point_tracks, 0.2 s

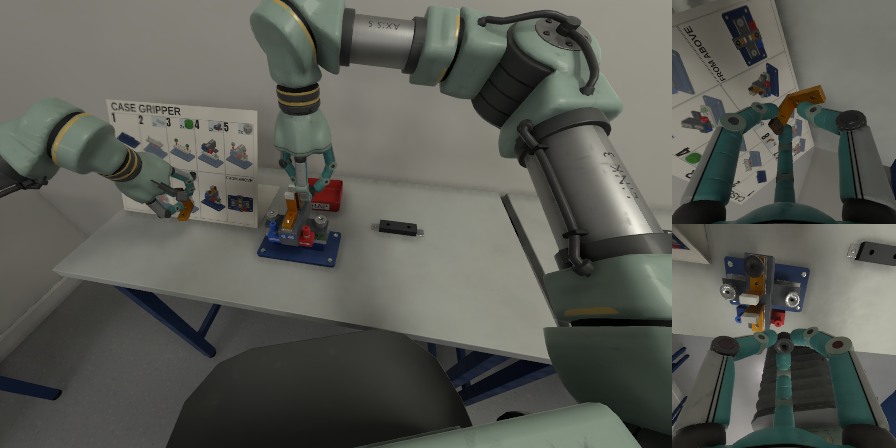R -52 -67 462, 0 69 73, 84 40 -38, 19, tips 0 -17 146, 15 8 146, -15 8 146. L -358 -66 553, -3 21 98, 5 98 -20, 24, tips 0 26 147, 16 -7 148, -16 -7 148. Base. Camera 504, 0 -69 -72
0: (301.1, 125.9, 0.375)
1: (299.7, 184.2, 0.470)
2: (315.9, 191.1, 0.455)
3: (0.000, -0.017, 0.146)
4: (0.015, 0.008, 0.146)
5: (-0.015, 0.008, 0.146)
10: (137.5, 172.6, 0.436)
11: (177.0, 203.5, 0.549)
12: (178.6, 184.9, 0.558)
13: (0.000, 0.026, 0.147)
14: (0.016, -0.007, 0.148)
15: (-0.016, -0.007, 0.148)
base: (0.000, 0.000, 0.000)

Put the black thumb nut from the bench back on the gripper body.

0: (272.5, 126.0, 0.366)
1: (279.7, 186.8, 0.458)
2: (289.9, 191.1, 0.449)
3: (0.000, -0.012, 0.143)
4: (0.007, 0.004, 0.142)
5: (-0.007, 0.004, 0.142)
10: (137.3, 172.6, 0.436)
11: (177.1, 200.4, 0.550)
12: (178.2, 187.9, 0.556)
14: (0.008, -0.006, 0.145)
15: (-0.008, -0.006, 0.145)
